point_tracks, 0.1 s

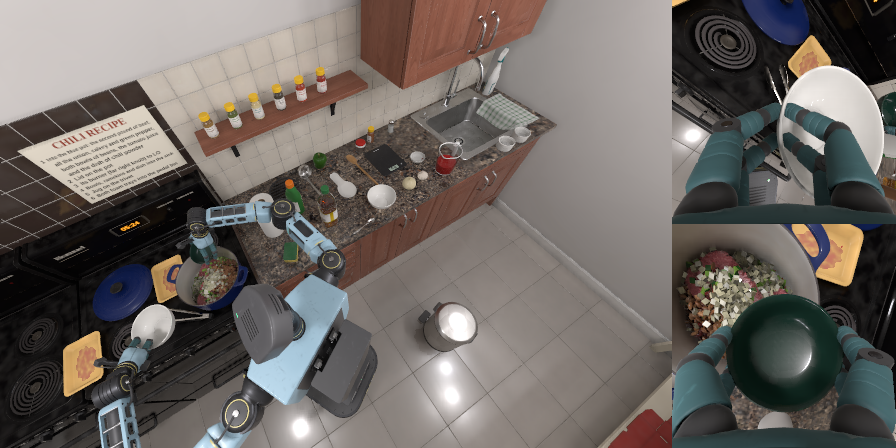R -560 110 1138, -28 57 77, -69 -68 26, 104, tips 20 -59 131, 19 61 131, -19 57 132, -19 -55 132. L -672 422 939, -30 -13 94, 31 -95 -3, 0, tips 19 6 130, 19 -8 130, -19 -10 130, -19 4 130. Base. Camera 1186, -7 -53 -85
0: (199.6, 233.6, 1.046)
1: (211.2, 259.3, 1.123)
2: (194.7, 238.9, 1.154)
3: (0.020, -0.059, 0.131)
4: (0.019, 0.061, 0.131)
5: (-0.019, 0.057, 0.132)
6: (-0.019, -0.055, 0.132)
10: (128.1, 365.5, 0.826)
11: (143.5, 341.1, 0.939)
12: (141.8, 346.5, 0.939)
13: (0.019, 0.006, 0.130)
14: (0.019, -0.008, 0.130)
15: (-0.019, -0.010, 0.130)
16: (-0.019, 0.004, 0.130)
base: (0.000, 0.000, 0.000)

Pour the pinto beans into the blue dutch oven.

0: (208.8, 230.3, 1.066)
1: (212.5, 258.9, 1.119)
2: (202.3, 240.5, 1.165)
3: (0.019, -0.026, 0.133)
4: (0.019, 0.008, 0.128)
5: (-0.019, 0.007, 0.128)
6: (-0.019, -0.007, 0.127)
10: (128.0, 365.8, 0.825)
11: (143.4, 341.2, 0.937)
12: (141.8, 346.5, 0.938)
13: (0.019, -0.017, 0.115)
14: (0.018, 0.029, 0.098)
15: (-0.020, 0.021, 0.109)
16: (-0.020, -0.024, 0.112)
